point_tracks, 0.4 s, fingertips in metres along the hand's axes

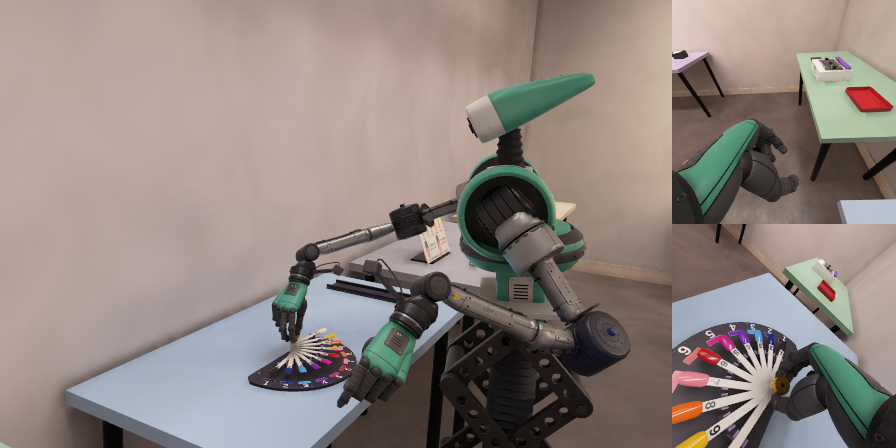R -112 294 1539, -3 98 21, -40 18 -90, 23, tips 16 28 125, 24 66 126, 6 65 126, -10 41 66, -21 39 60. L 17 274 942, -56 78 29, 22 -21 95, 21, tips 15 -22 124, 15 -72 125, 7 -44 74, -9 -40 66, -21 -39 60. Base. Camera 677, 4 -98 -20
0: (293.3, 290.6, 1.514)
1: (296.4, 331.0, 1.558)
2: (288.9, 336.6, 1.519)
3 thumb: (0.016, 0.028, 0.125)
4 index: (0.024, 0.066, 0.126)
5 middle: (0.006, 0.065, 0.126)
6 ring: (-0.010, 0.041, 0.066)
7 little: (-0.021, 0.039, 0.060)
10: (388.7, 338.3, 0.906)
11: (348.2, 385.4, 0.961)
12: (343.1, 397.7, 0.922)
13 thumb: (0.015, -0.022, 0.124)
14 index: (0.015, -0.072, 0.125)
15 middle: (0.007, -0.044, 0.074)
16 ring: (-0.009, -0.040, 0.066)
17 little: (-0.021, -0.039, 0.060)
base: (0.000, 0.000, 0.000)

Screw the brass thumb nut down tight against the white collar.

0: (293.6, 290.5, 1.512)
1: (293.1, 331.7, 1.549)
2: (292.6, 335.5, 1.524)
3 thumb: (0.016, 0.043, 0.120)
4 index: (0.023, 0.056, 0.123)
5 middle: (0.006, 0.057, 0.122)
6 ring: (-0.010, 0.041, 0.063)
7 little: (-0.020, 0.039, 0.057)
10: (388.9, 338.3, 0.906)
11: (348.3, 385.4, 0.961)
12: (343.2, 397.8, 0.922)
13 thumb: (0.015, -0.021, 0.124)
16 ring: (-0.010, -0.040, 0.066)
